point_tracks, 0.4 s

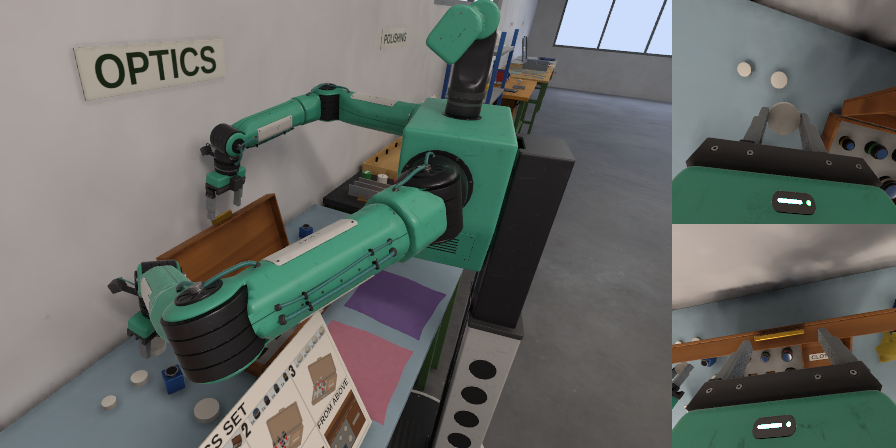R -319 -45 1160, -19 83 53, 46 -40 79, 98. L -407 270 907, -29 78 55, 38 -44 81, 45. Base. Camera 829, 6 -87 -48
0: (225.7, 169.7, 1.097)
1: (209.2, 215.1, 1.113)
2: (237.1, 200.0, 1.207)
10: (156.0, 307.6, 0.841)
11: (164.2, 333.5, 0.934)
12: (142.6, 353.3, 0.881)
base: (0.000, 0.000, 0.000)

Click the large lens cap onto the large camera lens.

0: (247.0, 159.8, 1.131)
1: (234.4, 204.0, 1.151)
2: (256.8, 191.7, 1.233)
10: (170.4, 303.3, 0.851)
11: (175.6, 330.8, 0.940)
12: (158.1, 347.1, 0.895)
